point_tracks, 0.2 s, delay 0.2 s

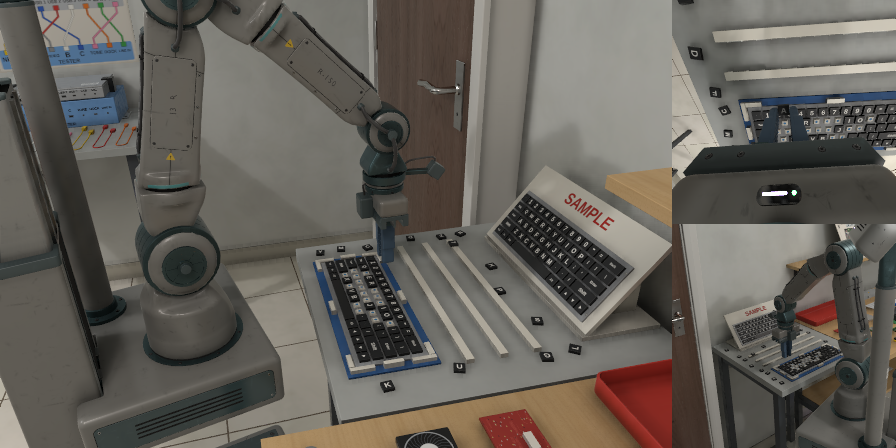R 86 49 963, 6 90 44, 22 42 -88, 16. Base. Camera 518, -5 -90 -44
0: (383.2, 187.3, 0.910)
1: (381.4, 246.4, 0.978)
2: (387.5, 255.9, 0.947)
base: (0.000, 0.000, 0.000)

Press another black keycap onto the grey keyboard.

0: (348.2, 198.7, 0.922)
1: (348.9, 256.5, 0.990)
2: (352.7, 265.4, 0.961)
